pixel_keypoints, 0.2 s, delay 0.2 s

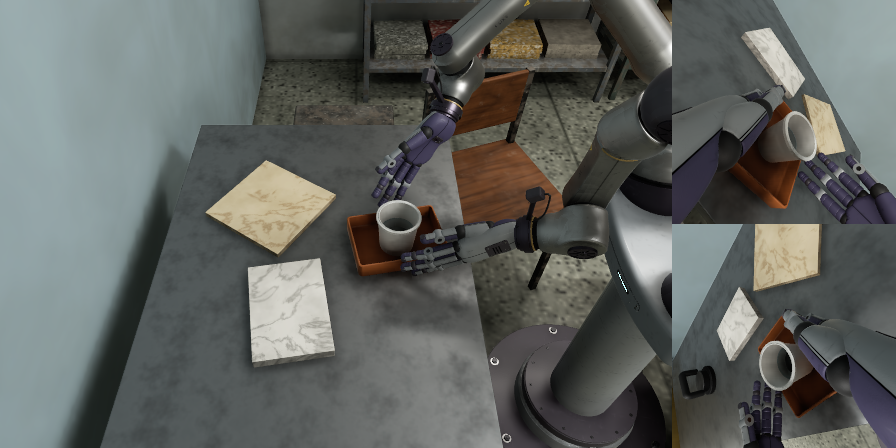R 161 -76 998, -1 84 -54, -64 41 65, 34, tips 61 114 82, 33 159 105, 6 170 111, -22 160 106. L 196 -18 996, -52 -49 70, 71 -70 4, 33, tips 60 -115 82, 33 -159 105, 5 -170 111, -22 -161 106. Camera 1637, -2 -66 -75

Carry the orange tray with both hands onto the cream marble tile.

R581381497597442495574464499t500500500i500500500m500499501r500500500 L644528521610465520588497519t501500500i500500500m500500500r500498498
